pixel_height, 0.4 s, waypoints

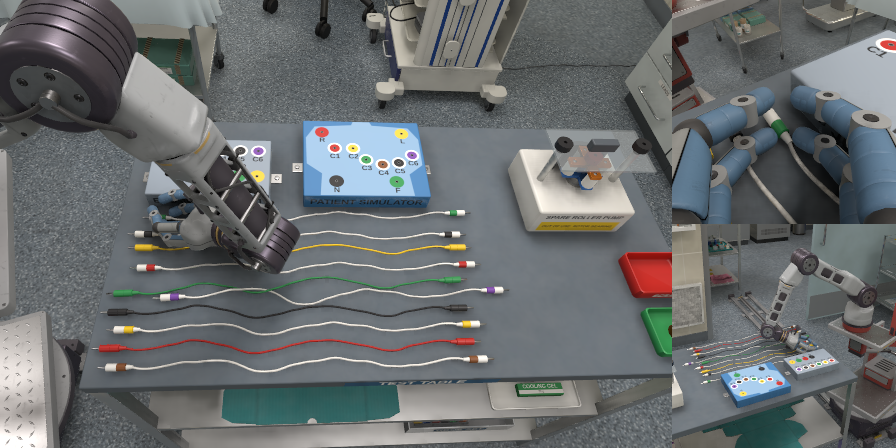R -260 740 494, -81 37 45, 49 1 87, 11, tips 18 -14 146, 18 13 147, -18 14 147, -18 -14 147. Base. Camera 767, 6 84 55, 100 -8 0

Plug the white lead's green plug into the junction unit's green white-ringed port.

R164212026500500500489t500507501i500492500m500498500r500502500
